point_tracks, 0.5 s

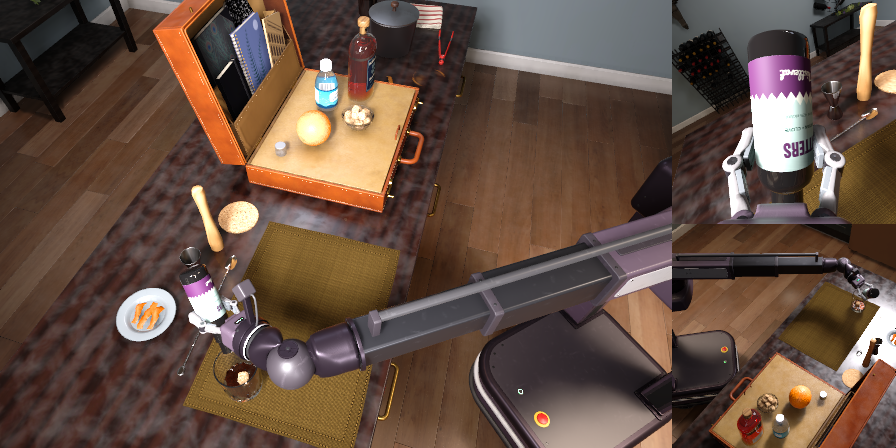R -220 147 794, -79 -32 53, 62 -41 67, 45. Camera 895, -1 -62 -79
0: (255.5, 339.9, 0.731)
1: (191.5, 318.3, 0.772)
2: (221.8, 298.3, 0.815)

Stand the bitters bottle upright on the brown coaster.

0: (254.1, 342.5, 0.734)
1: (195.0, 322.5, 0.786)
2: (220.8, 305.8, 0.822)
